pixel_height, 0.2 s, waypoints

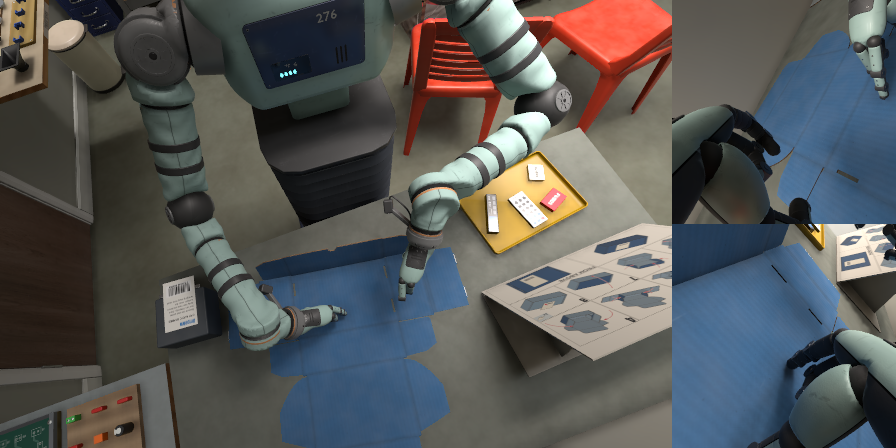R -115 792 77, 1 100 -1, 98 -1 18, 61, tips 13 -11 103, 13 88 104, 5 37 63. L 70 695 140, -3 99 -12, 26 12 96, 28, tips 13 -12 90, 13 -68 91, 5 -37 62. Base. Camera 803, -10 93 37, 99 11 0

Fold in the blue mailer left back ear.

R323317000500500501485t501510502i500486503m500500500 L416292105500510500501t500500500i500501500m500500500 B500500500
